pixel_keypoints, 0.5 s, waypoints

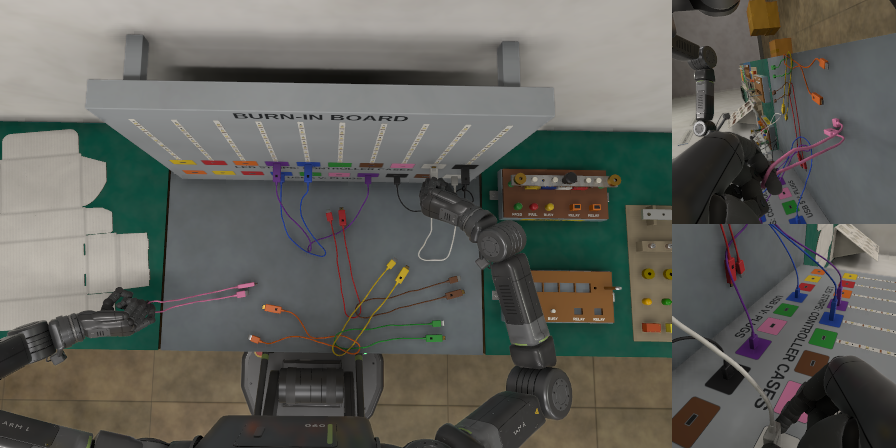R 222 -94 1111, 1 -73 68, -100 5 7, 3, tips 18 34 124, 16 60 125, 7 45 63, -10 43 56, -22 42 51. L -433 158 1097, 35 -65 68, -90 -43 5, 16, tips 17 -25 107, 17 -69 108, 6 -44 74, -10 -40 66, -21 -39 59. Base. Camera 1275, 1 -13 -99

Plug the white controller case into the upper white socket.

R606488502601431502594431501t502531486i506469484m500500500r500499501l500500500 L270669500300600500312609500t500500500i500499500m500500500r500500500l500500500 B500500500
